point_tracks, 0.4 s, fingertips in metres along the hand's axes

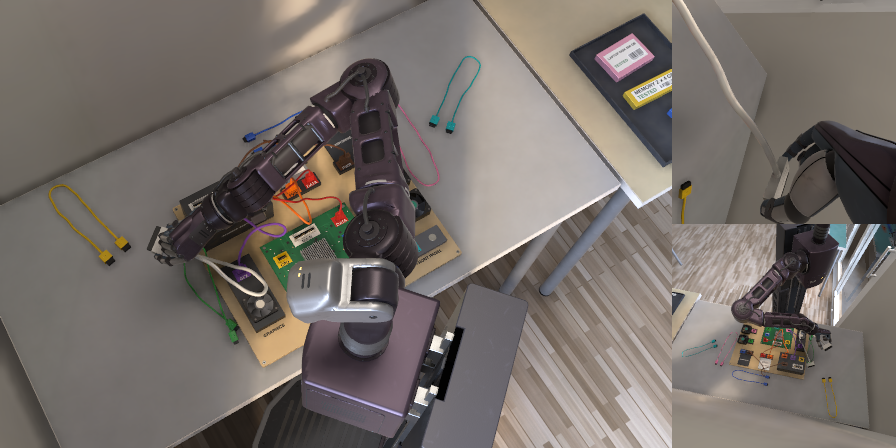R -301 33 1460, -77 1 64, -31 87 -39, 29, tips 10 11 104, 12 67 105, 6 38 52, -8 36 47, -18 35 43. Base. Camera 1583, 3 -40 -92
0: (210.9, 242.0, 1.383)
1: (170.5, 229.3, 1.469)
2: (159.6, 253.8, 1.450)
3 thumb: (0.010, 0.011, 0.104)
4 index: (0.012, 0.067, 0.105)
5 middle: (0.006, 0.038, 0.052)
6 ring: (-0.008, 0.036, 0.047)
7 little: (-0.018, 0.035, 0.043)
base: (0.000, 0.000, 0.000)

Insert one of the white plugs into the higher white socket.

0: (196.9, 252.3, 1.369)
1: (166.6, 241.7, 1.466)
2: (156.5, 257.7, 1.454)
3 thumb: (0.013, 0.033, 0.100)
4 index: (0.014, 0.047, 0.102)
6 ring: (-0.008, 0.035, 0.047)
